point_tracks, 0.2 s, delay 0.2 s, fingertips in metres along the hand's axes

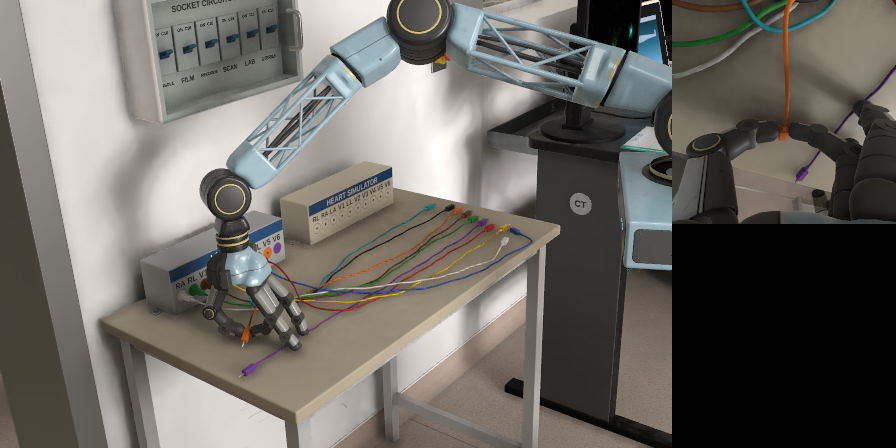R -166 208 1582, 12 94 31, 96 -3 -27, 10, tips 0 -18 158, 30 98 174, 0 15 160, -30 101 175. Base. Camera 799, -6 -92 -38
0: (237.5, 274.3, 1.545)
1: (239.8, 333.2, 1.585)
2: (254.5, 333.2, 1.578)
3 thumb: (0.000, -0.018, 0.158)
4 index: (0.030, 0.098, 0.174)
5 middle: (0.000, 0.015, 0.160)
6 ring: (-0.030, 0.101, 0.175)
base: (0.000, 0.000, 0.000)

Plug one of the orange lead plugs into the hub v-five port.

0: (237.2, 254.6, 1.530)
1: (236.2, 314.5, 1.572)
2: (254.2, 315.0, 1.562)
3 thumb: (0.000, -0.021, 0.158)
4 index: (0.030, 0.114, 0.165)
5 middle: (0.000, 0.018, 0.160)
6 ring: (-0.030, 0.116, 0.165)
